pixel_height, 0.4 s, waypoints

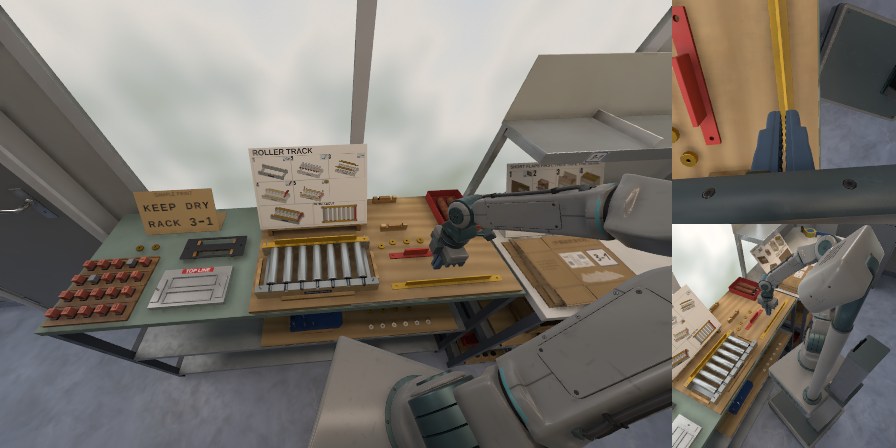R 306 588 365, 0 100 0, 8 0 -100, 3. Base. Head 18 48. Camera 733, 0 74 67, 100 0 0

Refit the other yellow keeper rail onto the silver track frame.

R452273073500500500523
